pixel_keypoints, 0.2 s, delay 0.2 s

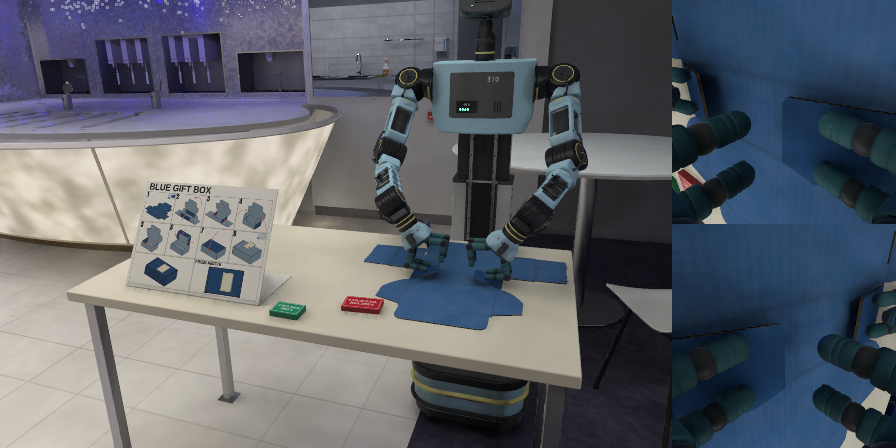R 279 116 1463, 59 81 4, 72 -51 -47, 37, tips 19 -27 111, 19 27 111, -19 26 111, -19 -27 111. L 377 127 1426, -53 71 47, 77 64 -10, 37, tips 19 27 111, 19 -26 110, -19 -26 110, -19 27 111. Base. Camera 612, -4 -95 -32

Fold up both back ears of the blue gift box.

R554470500571530501589513498t500500500i500500500m500500500r500500500 L694486470670543471654526471t500500500i500499500m500499500r500501500 B500500500
